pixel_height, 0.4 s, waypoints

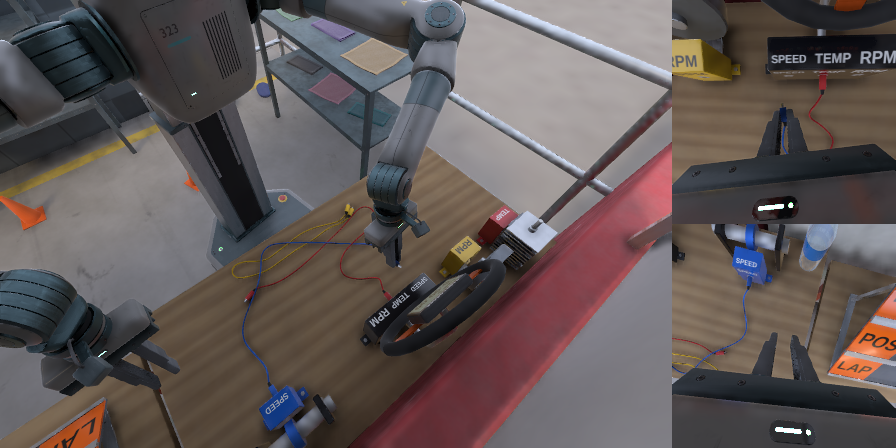R -319 582 57, 16 97 -17, -74 0 -68, 25. L 131 700 329, 15 98 -15, -70 0 -71, 11. Base. Camera 763, -2 85 53, 100 2 0

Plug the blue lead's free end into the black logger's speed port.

R162372181501501500500 L399271054499516499490 B500500500
